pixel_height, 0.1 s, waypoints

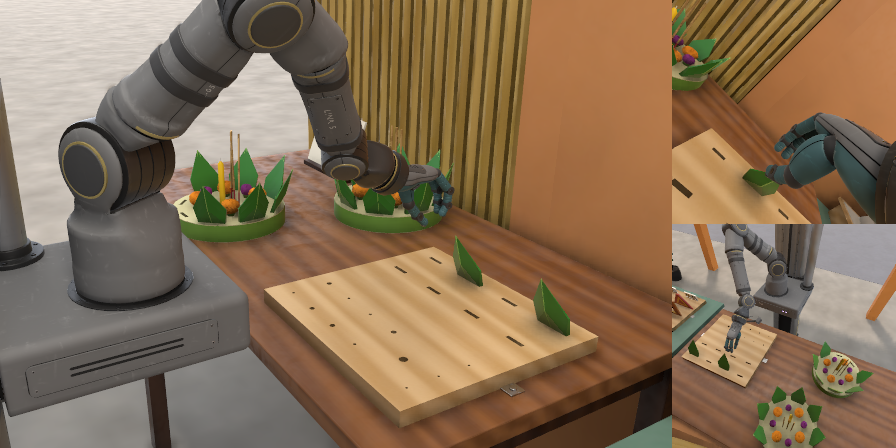R 151 392 1052, 34 91 22, 77 -40 49, 19, tips 13 23 104, 18 56 106, 4 55 105. Base. Camera 507, 0 36 93, 100 0 0

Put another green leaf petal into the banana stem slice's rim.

R455238079500503499501t500500500i500500500m500500500 B500500500
